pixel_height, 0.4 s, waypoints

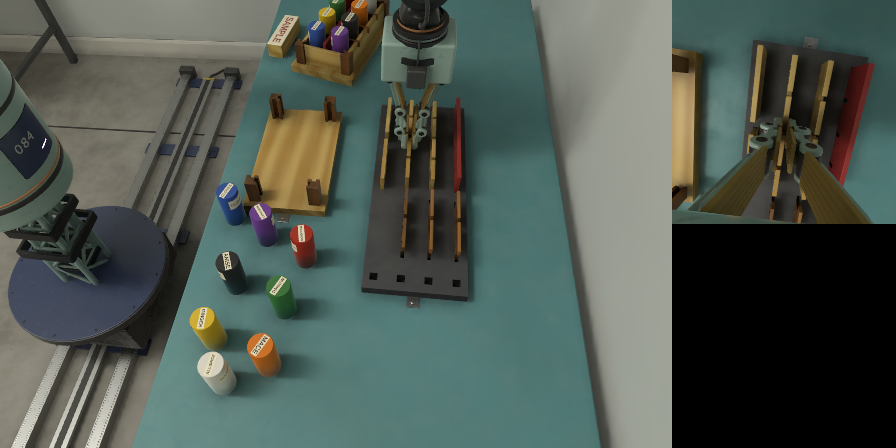R 109 740 732, 0 100 0, 99 0 -12, 6. Camera 775, -4 82 58, 100 5 0

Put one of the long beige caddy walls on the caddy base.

R402117084500500500494
